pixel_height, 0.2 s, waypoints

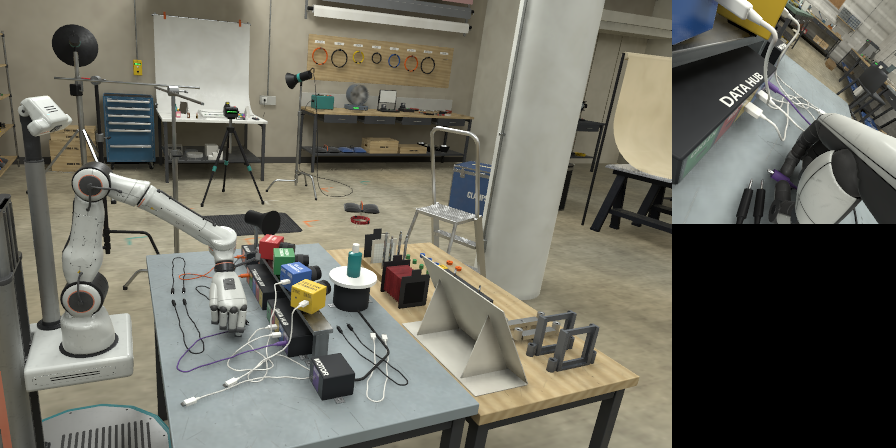R -252 839 1390, 0 100 0, 35 0 -94, 0, tips 24 51 155, 26 79 156, 9 62 96, -14 57 86, -30 57 77. Base. Camera 836, 2 31 95, 100 -8 0

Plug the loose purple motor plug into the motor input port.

R234331004500500500501t501514493i502488494m500501498r500501498l500500499 B500500500
